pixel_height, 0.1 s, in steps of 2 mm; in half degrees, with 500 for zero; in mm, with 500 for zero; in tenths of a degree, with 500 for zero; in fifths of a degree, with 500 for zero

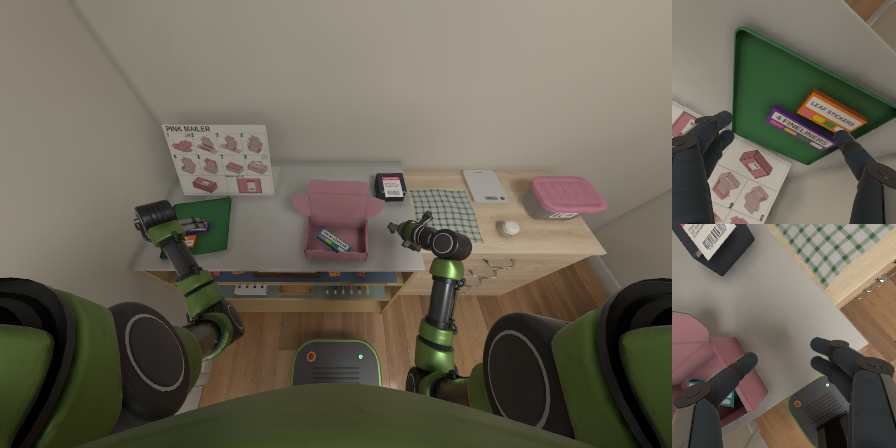R 232 685 384, 2 91 41, 82 22 -53, 58, tips 0 -38 145, 12 37 146, -12 37 147. L -547 712 420, 0 88 47, -88 22 -43, 111, tips 0 65 146, 12 -63 147, -12 -63 147. Base. Head 0 57. Camera 1670, 0 84 54, 100 0 0

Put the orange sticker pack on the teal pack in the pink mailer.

R401236493500500500501i500500500m500500501 L172232475455535509501t500500500i500500500m500500500 B500500500 E501500
